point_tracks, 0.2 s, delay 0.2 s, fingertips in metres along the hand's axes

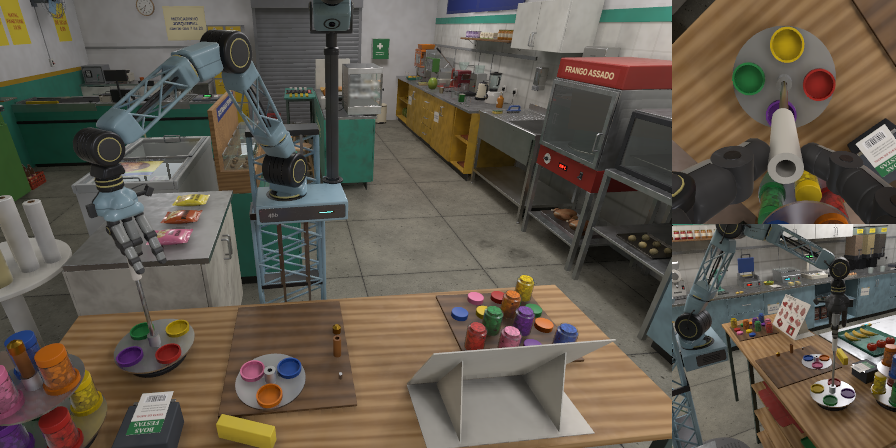R -543 69 1041, 1 89 46, 80 27 -54, 18, tips 0 -21 176, 30 100 175, 0 20 178, -30 105 172. Base. Camera 899, 0 -89 -45
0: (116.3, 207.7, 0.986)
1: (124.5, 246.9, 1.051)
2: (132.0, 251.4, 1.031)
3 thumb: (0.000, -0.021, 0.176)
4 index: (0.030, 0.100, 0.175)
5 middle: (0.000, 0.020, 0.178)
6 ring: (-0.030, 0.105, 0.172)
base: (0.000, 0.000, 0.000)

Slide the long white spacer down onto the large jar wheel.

0: (120.0, 222.0, 1.005)
1: (129.2, 260.6, 1.066)
2: (133.8, 263.4, 1.053)
3 thumb: (0.000, -0.010, 0.172)
5 middle: (0.000, 0.003, 0.172)
6 ring: (-0.030, 0.108, 0.170)
